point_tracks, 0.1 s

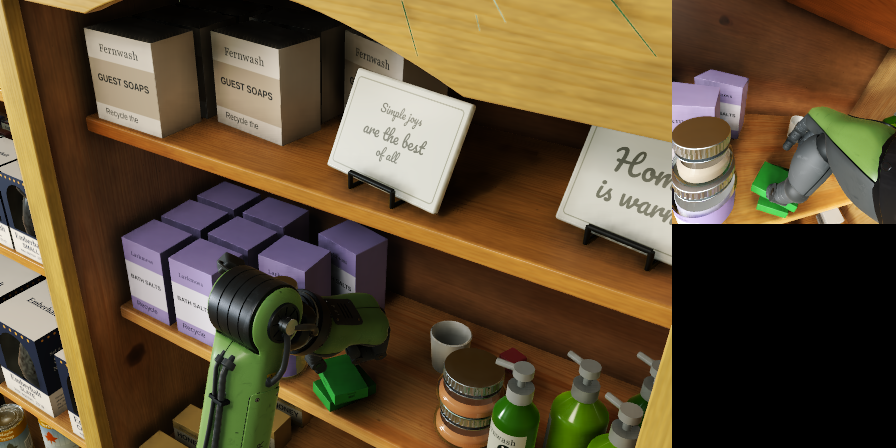R 13 152 854, 0 62 79, 90 -35 27, 35, tips 15 12 124, 15 81 125, 6 43 74, -10 40 66. Camera 617, 0 -87 -50
0: (347.1, 296.5, 0.759)
1: (324.9, 360.3, 0.846)
2: (366.5, 342.0, 0.861)
3: (0.015, 0.012, 0.124)
4: (0.015, 0.081, 0.125)
5: (0.006, 0.043, 0.074)
6: (-0.010, 0.040, 0.066)

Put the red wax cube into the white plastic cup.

0: (354.0, 281.7, 0.759)
1: (341.2, 353.3, 0.842)
2: (379.5, 329.4, 0.858)
6: (-0.010, 0.040, 0.065)
